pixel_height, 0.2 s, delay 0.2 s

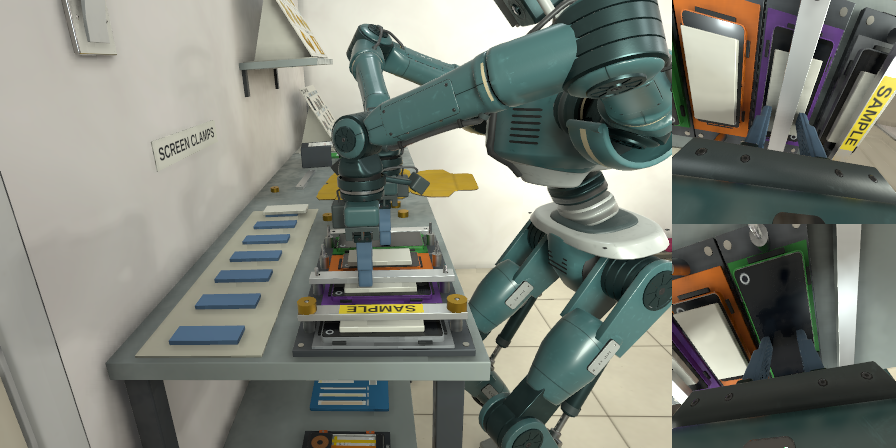R 75 312 798, 0 100 0, 9 0 100, 35. L 26 302 619, 0 100 -1, -9 -1 -100, 35. Base. Camera 343, -2 34 94, 100 7 0

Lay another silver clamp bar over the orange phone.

R381213069500499499531 L365271041500500500500 B500500500
